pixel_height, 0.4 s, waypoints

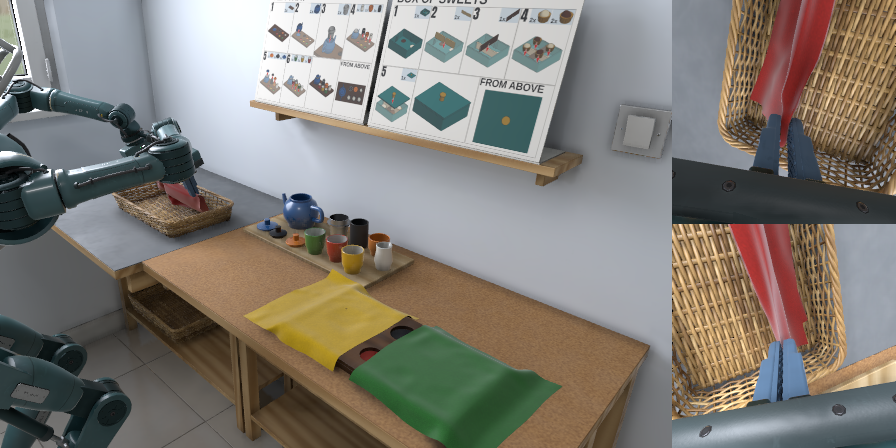R -413 530 1453, 18 93 31, 66 -35 67, 2. L -571 529 1601, 31 94 18, -64 34 -69, 9. Base. Camera 631, 0 40 92, 100 -1 0

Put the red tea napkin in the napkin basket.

R183200078500500500498 L146183079501499501496 B500500500
